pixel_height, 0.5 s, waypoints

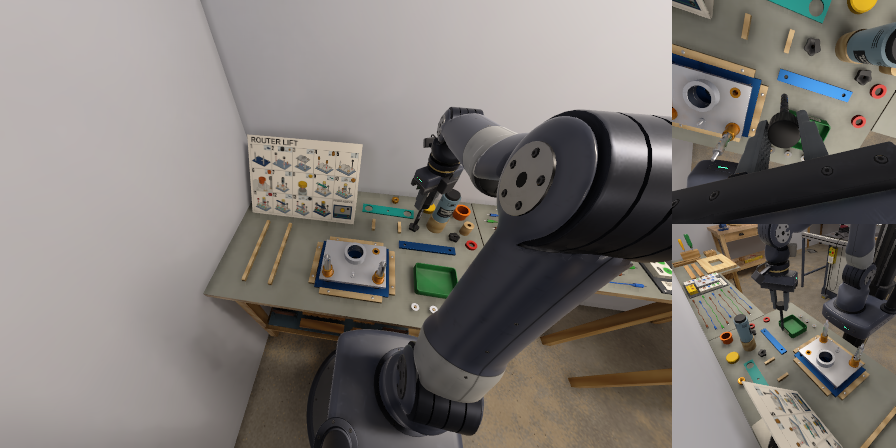R 249 459 435, 0 100 2, 90 -1 43, 31. Base. Head 9 52. Camera 707, 0 79 62, 100 0 0

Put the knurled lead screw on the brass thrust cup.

R385215232500455501469 B500500500 E499500
